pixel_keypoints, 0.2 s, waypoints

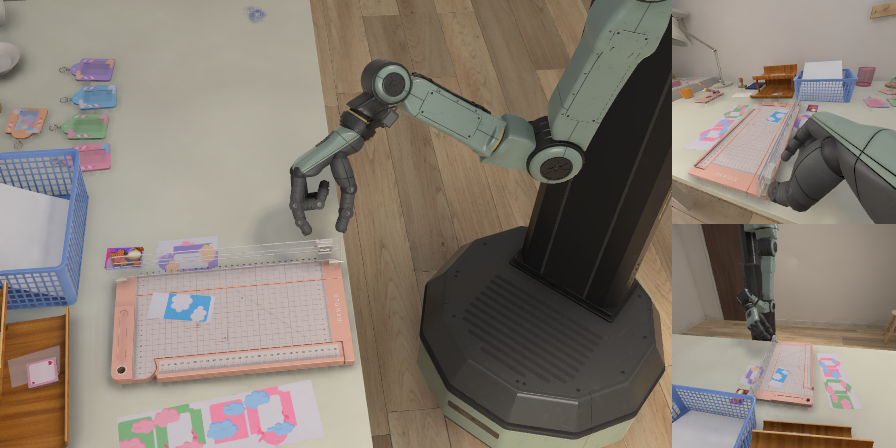R -21 0 1452, 7 98 16, -99 8 -9, 22, tips 19 27 149, 20 85 150, 8 52 89, -13 48 80. Camera 1173, 1 -65 -76

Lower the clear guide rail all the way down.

R483404501501508501473511501t500500500i500501500m500500500r500500499
